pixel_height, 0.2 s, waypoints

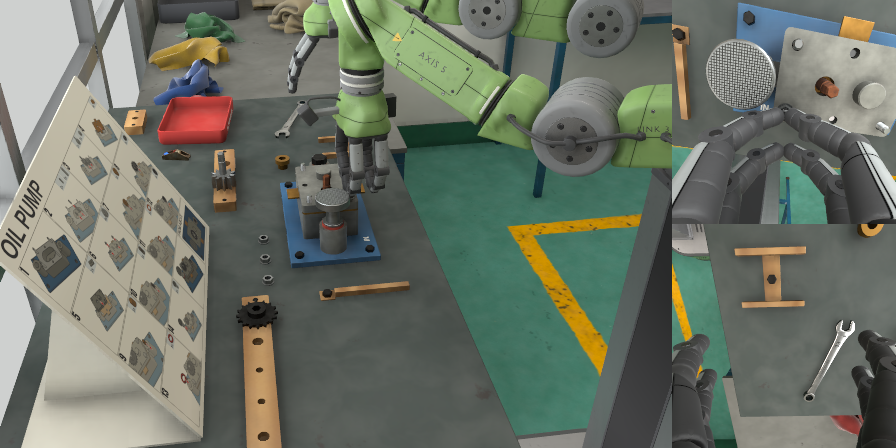R -18 495 1273, 0 100 0, -99 0 -13, 126, tips 18 -74 147, 18 74 146, -18 74 147, -18 -75 147. L 29 514 909, 0 100 0, -28 0 96, 0, tips 18 7 146, 18 -8 147, -18 -7 147, -18 7 147. Base. Camera 606, -1 54 84, 100 2 0

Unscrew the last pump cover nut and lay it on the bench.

R329080111t500500499i500500500m500501500r500500500 L359183090500479500500t500493497i500512495m500512495r500488495 B500500500
